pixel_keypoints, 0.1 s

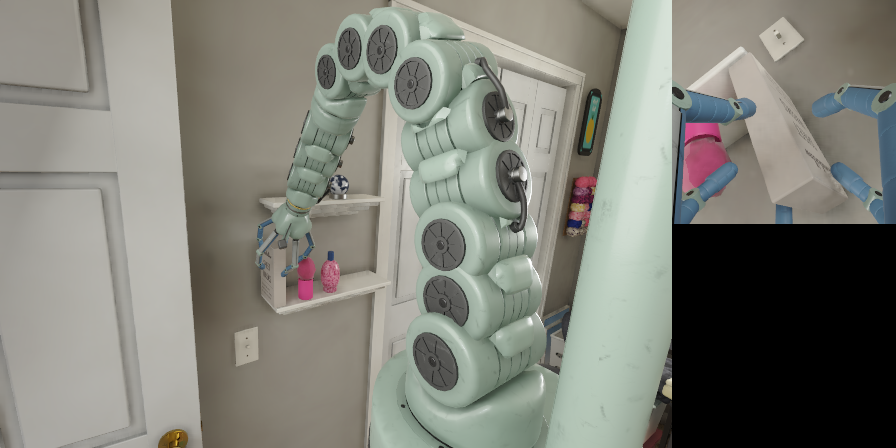R -157 94 832, -35 66 66, -41 -74 53, 84, tips 0 -48 192, 46 -15 192, 29 39 191, -29 39 192, -46 -15 191. Camera 401, 3 -98 -20

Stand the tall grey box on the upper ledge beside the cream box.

R451507505447572508436529502t500504500i496501500m497496500r503496499l504501499
